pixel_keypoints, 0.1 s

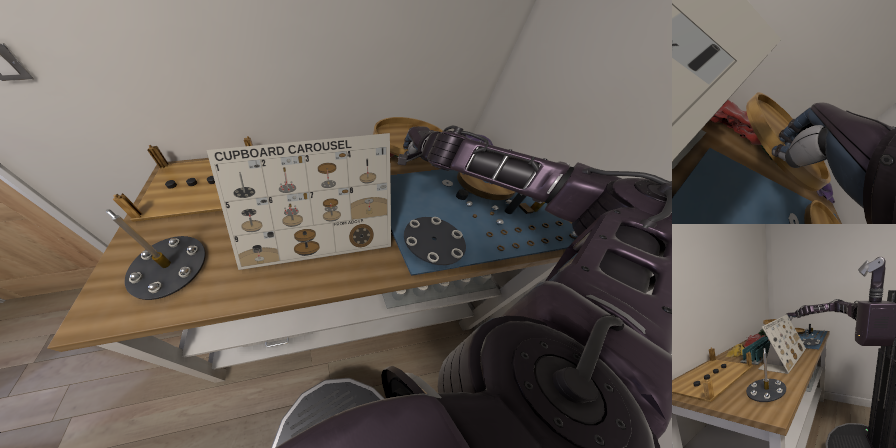R 202 -204 634, -2 20 98, -4 -98 20, 0, tips 14 36 104, 17 48 106, 4 45 105, -11 41 103, -22 41 92. Base. Head -26 49. Camera 527, 0 -66 -75

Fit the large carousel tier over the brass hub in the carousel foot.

R585311468566363473565354473t500529483i499478489m500491495r501496498l499500500 B500500500
